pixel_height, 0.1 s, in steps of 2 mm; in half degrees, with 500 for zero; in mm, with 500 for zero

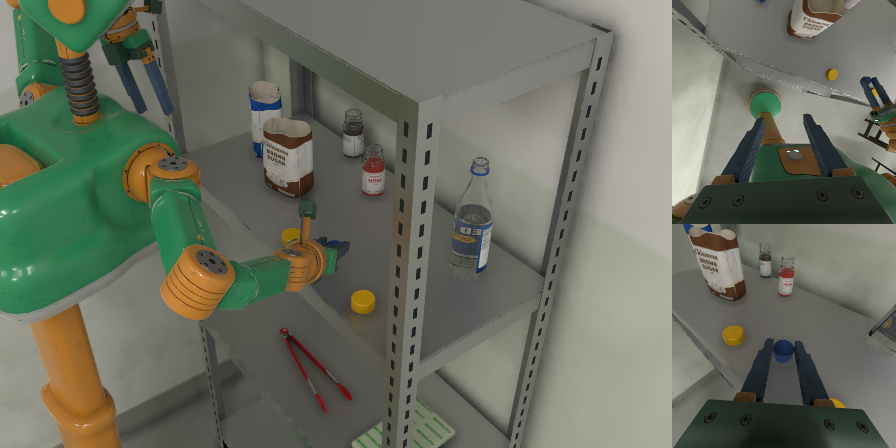R -10 814 1027, 28 46 84, 95 -1 -31, 30. L -329 626 1190, 24 97 -5, 84 -24 -49, 56. Camera 1908, 0 60 80, 100 1 0

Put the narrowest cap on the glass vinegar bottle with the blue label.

R354233562507517497470 L152105641
